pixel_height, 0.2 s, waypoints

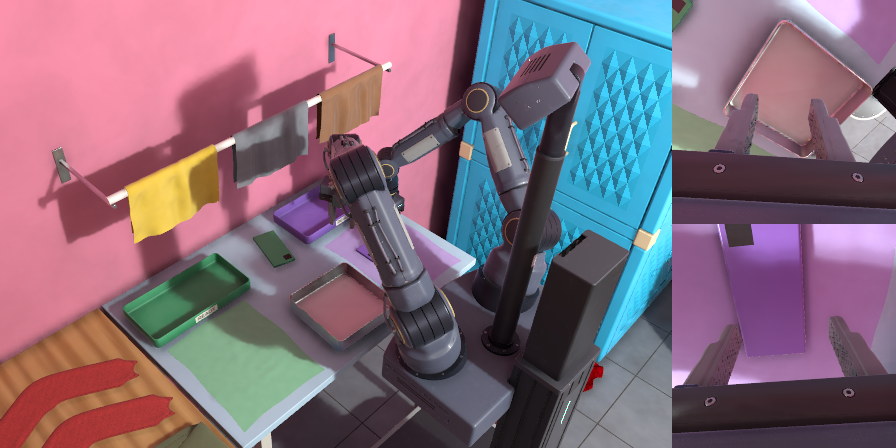R 160 1289 1517, 0 100 0, -70 0 71, 74. L 36 1113 1323, 0 100 -1, 96 0 -29, 42. Base. Camera 1351, 1 65 76, 100 -2 0

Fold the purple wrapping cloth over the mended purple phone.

R382221061500500500494 L341223200501517500497 B500500500
